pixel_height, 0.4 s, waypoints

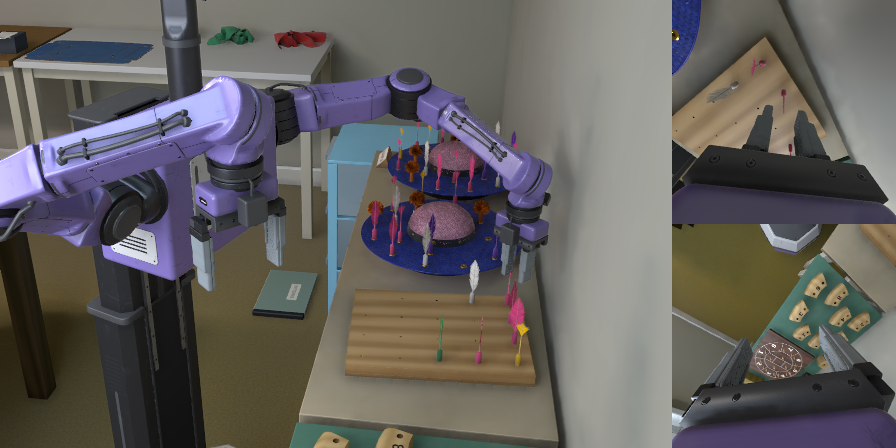R -122 526 912, 0 100 0, 79 0 61, 94. L 364 816 1395, 0 100 0, 64 0 -77, 32. Base. Camera 965, 0 45 89, 100 0 0

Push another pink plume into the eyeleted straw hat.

R241265439 L512302075500500500500 B500500500
